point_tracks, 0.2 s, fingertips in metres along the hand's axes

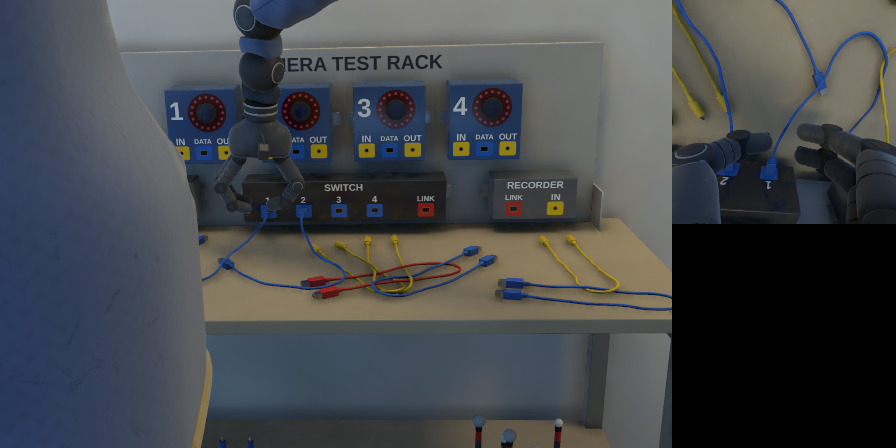R -143 -27 1450, -6 90 43, -99 -1 -12, 26, tips 0 -25 159, 15 24 160, -15 24 160. Camera 1294, -3 -95 -30
0: (259.0, 147.4, 1.398)
1: (270.4, 208.7, 1.453)
2: (245.2, 208.4, 1.447)
3 thumb: (0.000, -0.025, 0.159)
4 index: (0.015, 0.024, 0.160)
5 middle: (-0.015, 0.024, 0.160)

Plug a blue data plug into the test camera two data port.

0: (242.4, 149.1, 1.359)
1: (253.1, 211.1, 1.418)
2: (228.4, 213.8, 1.400)
4 index: (0.015, 0.023, 0.160)
